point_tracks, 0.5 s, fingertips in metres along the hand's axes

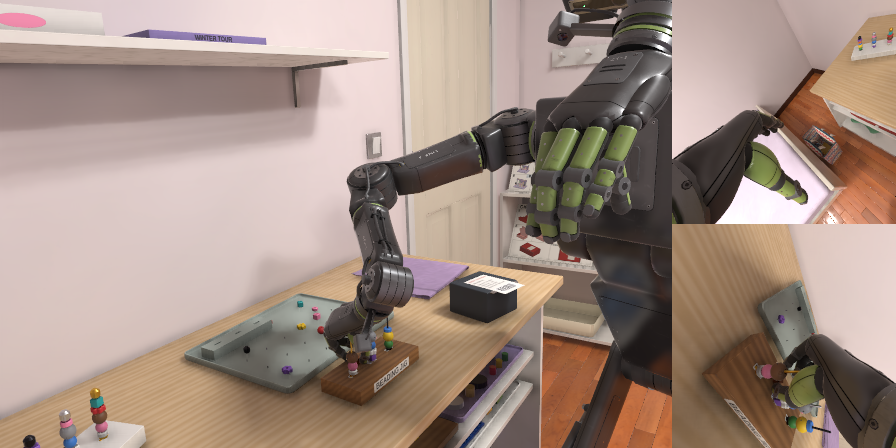R 34 251 991, 25 76 60, -90 -4 43, 10, tips 15 29 125, 15 64 126, 6 44 74, -10 40 66, -21 39 60. L 220 -10 467, 7 97 22, 84 -18 51, 96, tips 15 12 123, 21 -106 124, 4 -106 125, -13 -107 122, -28 -104 102. Base. Camera 511, -7 -97 -22
0: (337.4, 314.0, 0.919)
1: (360.3, 356.9, 0.985)
2: (345.8, 354.6, 0.997)
3 thumb: (0.015, 0.029, 0.125)
4 index: (0.015, 0.064, 0.126)
5 middle: (0.006, 0.044, 0.074)
6 ring: (-0.010, 0.040, 0.066)
7 little: (-0.021, 0.039, 0.060)
10: (587.4, 71.5, 0.440)
11: (619.6, 201.1, 0.496)
12: (540.5, 222.9, 0.438)
13 thumb: (0.015, 0.012, 0.123)
14 index: (0.021, -0.106, 0.124)
15 middle: (0.004, -0.106, 0.125)
16 ring: (-0.013, -0.107, 0.122)
17 little: (-0.028, -0.104, 0.102)
base: (0.000, 0.000, 0.000)

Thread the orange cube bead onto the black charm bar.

0: (337.5, 314.0, 0.919)
1: (358.5, 356.6, 0.986)
2: (347.8, 354.9, 0.996)
3 thumb: (0.015, 0.034, 0.125)
4 index: (0.016, 0.058, 0.126)
10: (587.6, 71.3, 0.440)
11: (619.8, 201.0, 0.496)
12: (540.6, 222.6, 0.437)
